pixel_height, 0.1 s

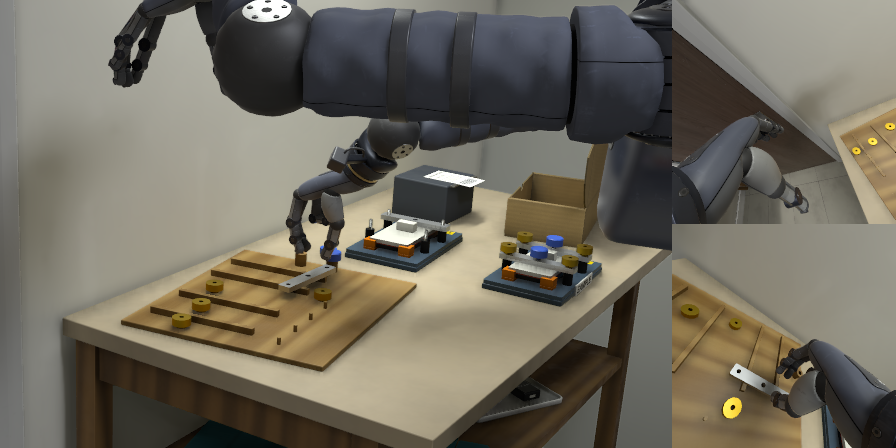R -1 512 1567, -3 100 3, -81 -5 59, 26, tips 15 26 125, 23 68 126, 6 68 125, -10 40 66, -21 39 60. L -164 221 1255, 0 100 0, 95 0 -31, 96, tips 15 12 123, 21 -106 124, 4 -106 125, -13 -107 122, -28 -104 102. Base. Camera 578, 2 29 96, 100 -6 0

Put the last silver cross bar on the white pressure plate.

R311251060500496500501t500500500i500500500m500500500r500500500l501500499 L178079357 B500500500
